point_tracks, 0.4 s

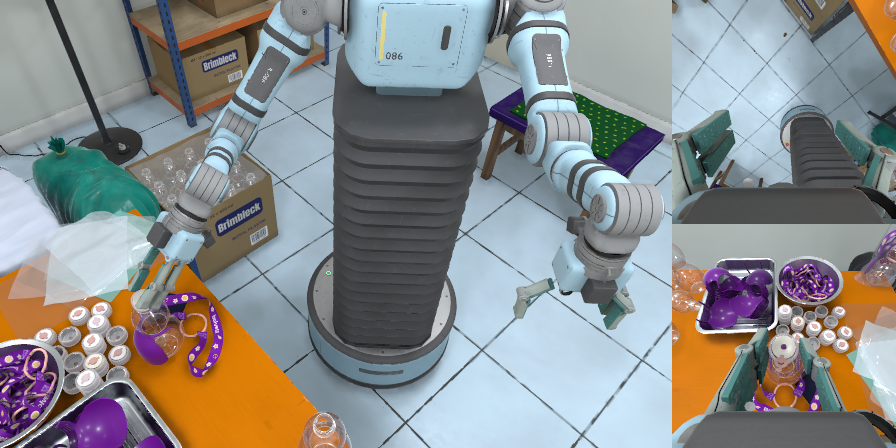R -347 122 913, -54 83 16, -68 -54 50, 39. L 344 139 768, -1 68 73, -100 -4 3, 120. Camera 943, 1 -68 -73
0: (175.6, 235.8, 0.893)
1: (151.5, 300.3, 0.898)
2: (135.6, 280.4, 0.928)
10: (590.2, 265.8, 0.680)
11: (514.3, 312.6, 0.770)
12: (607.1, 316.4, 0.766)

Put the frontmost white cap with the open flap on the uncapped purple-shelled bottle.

0: (172.7, 236.9, 0.891)
1: (149.7, 300.1, 0.902)
2: (136.5, 283.5, 0.927)
10: (590.1, 265.9, 0.680)
11: (514.2, 312.6, 0.770)
12: (607.0, 316.4, 0.766)
